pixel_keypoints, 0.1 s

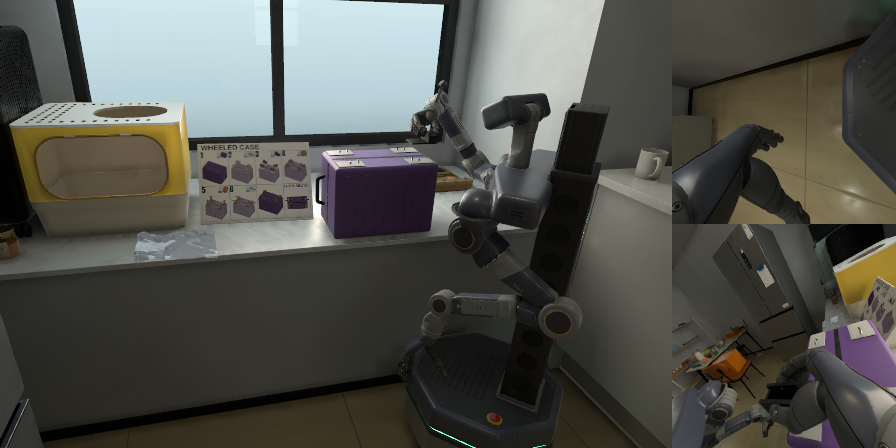R 320 -317 1585, 19 73 -65, -97 3 -24, 27, tips 15 25 124, 24 67 125, 6 67 125, -10 42 56, -22 41 51. L 267 447 1371, 22 97 -5, 80 -21 -56, 96, tips 15 12 123, 21 -106 124, 4 -106 125, -13 -107 122, -28 -104 102. Base. Camera 1392, 3 -91 -41

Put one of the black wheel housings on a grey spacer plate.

R581339504596369503587369505t503528491i498485496m499487495r500500500l500500500 L579663500 B500500500
